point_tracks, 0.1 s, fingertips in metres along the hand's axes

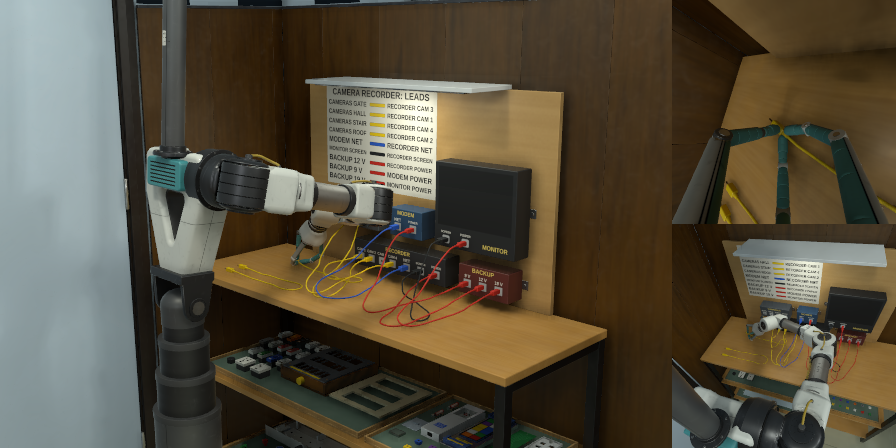R -116 115 2629, -30 55 78, 33 83 -46, 7, tips 0 -14 199, 8 2 198, -8 2 198. Base. Camera 717, -1 -97 -23
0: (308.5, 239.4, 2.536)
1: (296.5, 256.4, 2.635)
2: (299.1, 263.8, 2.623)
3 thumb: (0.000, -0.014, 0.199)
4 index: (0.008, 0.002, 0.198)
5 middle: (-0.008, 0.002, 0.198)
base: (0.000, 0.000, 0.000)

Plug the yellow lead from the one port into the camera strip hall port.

0: (308.5, 239.4, 2.536)
1: (296.7, 257.4, 2.634)
2: (298.7, 262.9, 2.625)
3 thumb: (0.000, -0.013, 0.199)
4 index: (0.000, 0.003, 0.196)
5 middle: (-0.002, 0.004, 0.197)
